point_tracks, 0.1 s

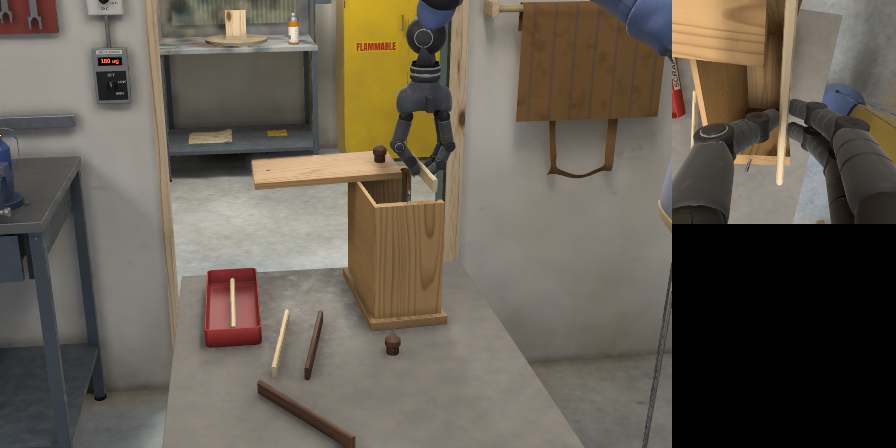R 176 -119 1771, 1 93 36, 98 -7 16, 5, tips 0 -15 176, 15 12 178, -15 12 178. Base. Camera 797, -1 -94 -34
0: (423.1, 107.1, 1.727)
1: (415.6, 165.2, 1.769)
2: (427.3, 164.5, 1.773)
3: (0.000, -0.015, 0.176)
4: (0.015, 0.012, 0.178)
5: (-0.015, 0.012, 0.178)
base: (0.000, 0.000, 0.000)

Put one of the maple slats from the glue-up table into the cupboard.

0: (423.0, 111.0, 1.729)
1: (416.6, 168.8, 1.771)
2: (426.1, 168.2, 1.775)
3: (0.000, -0.001, 0.170)
4: (0.015, 0.001, 0.174)
5: (-0.015, 0.001, 0.174)
